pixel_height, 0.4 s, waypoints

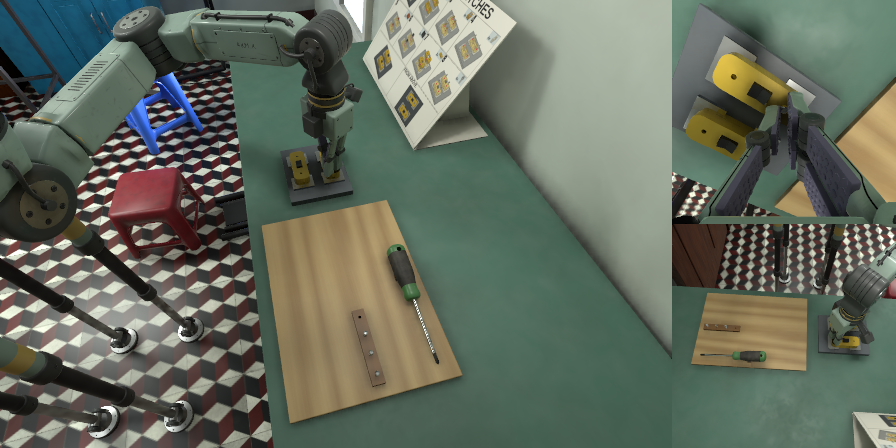R -23 497 515, 0 100 0, 73 0 -68, 6. Camera 552, -2 81 59, 100 2 0

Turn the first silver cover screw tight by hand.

R331163056500422500515
